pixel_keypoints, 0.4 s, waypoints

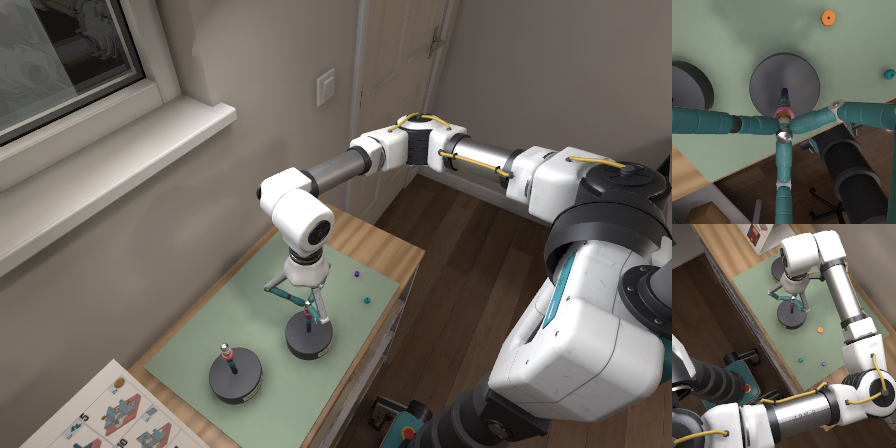R -61 189 832, -4 67 74, 100 4 1, 10, tips 0 -11 167, 10 6 167, -11 6 167. Camera 1763, 4 -66 -75

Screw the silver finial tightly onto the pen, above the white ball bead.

R470580500470621507473631493t500503499i496497498m504498498
